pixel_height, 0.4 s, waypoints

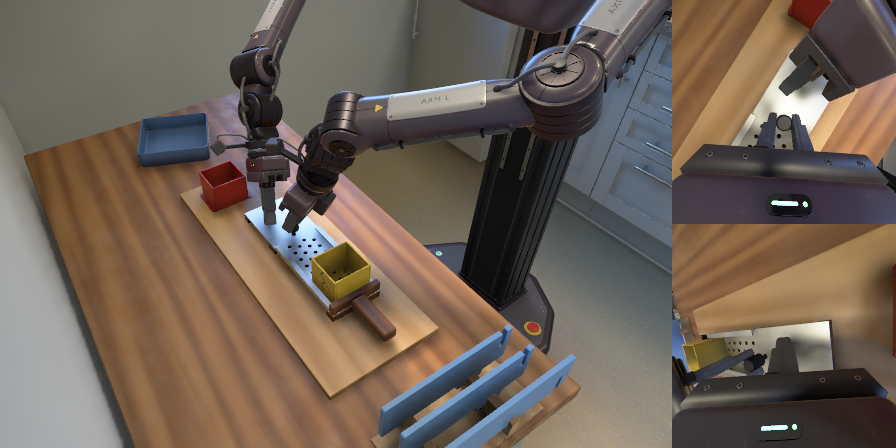R -131 676 757, 7 82 -56, -43 53 73, 0. L -82 656 727, -36 91 19, 47 0 88, 21. Base. Camera 718, 0 67 74, 100 0 0

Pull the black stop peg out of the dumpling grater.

R270221034501500500500 L291213080500500500480 B500500500
